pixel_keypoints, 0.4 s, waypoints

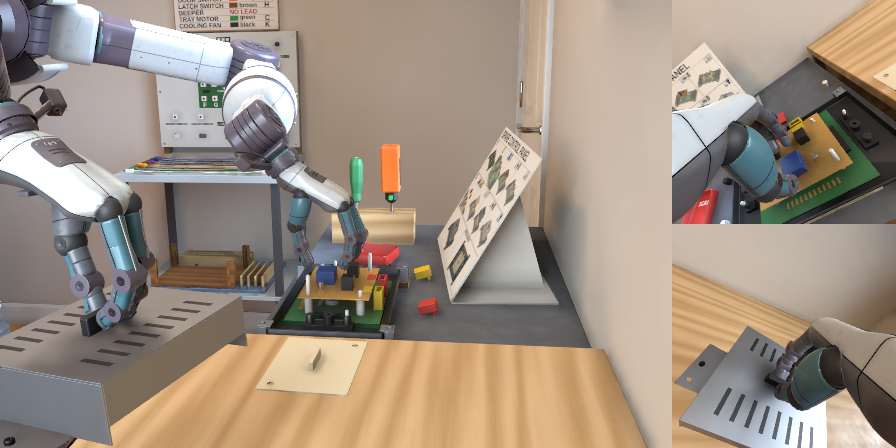R -217 74 712, 9 97 23, 87 4 -50, 4, tips 21 48 153, 35 71 154, 8 73 154. L -17 58 1324, 5 96 26, -99 1 17, 44, tips 21 -25 153, 33 -90 155, 9 -90 155. Base. Camera 448, -2 -97 -25

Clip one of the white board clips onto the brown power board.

R249427500262613498277616501t504529488i496484493m499488495 L489421540473518538510517538t500500500i500499500m500500500 B500500500
